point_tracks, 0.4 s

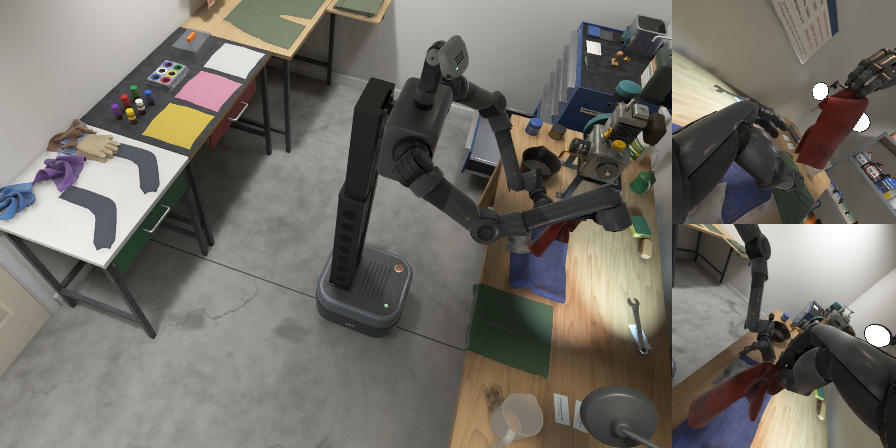R 796 -21 1515, -4 47 88, 23 -86 46, 0, tips 15 46 120, 25 59 124, 6 60 124, -13 55 121. L 784 -12 1720, -56 66 -50, -83 -48 29, 68, tips 17 -5 123, 27 -89 125, 6 -90 124, -16 -90 121. Base. Camera 1531, 6 -59 -80
0: (593.2, 198.0, 1.409)
1: (573.9, 219.1, 1.511)
2: (573.8, 214.0, 1.520)
3: (0.015, 0.046, 0.120)
4: (0.025, 0.059, 0.124)
5: (0.006, 0.060, 0.124)
6: (-0.013, 0.055, 0.121)
10: (552.2, 199.8, 1.780)
11: (531.0, 214.4, 1.733)
12: (553.4, 225.5, 1.707)
13: (0.017, -0.005, 0.123)
14: (0.027, -0.089, 0.125)
15: (0.006, -0.090, 0.124)
16: (-0.016, -0.090, 0.121)
base: (0.000, 0.000, 0.000)

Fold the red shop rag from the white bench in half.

0: (593.0, 197.9, 1.409)
1: (573.7, 218.9, 1.511)
2: (573.6, 213.8, 1.520)
3: (0.021, 0.071, 0.106)
4: (0.023, 0.040, 0.116)
5: (0.006, 0.051, 0.120)
10: (559.4, 209.8, 1.757)
11: (534.1, 221.8, 1.720)
12: (555.7, 235.4, 1.688)
13: (0.017, -0.004, 0.123)
15: (0.006, -0.091, 0.125)
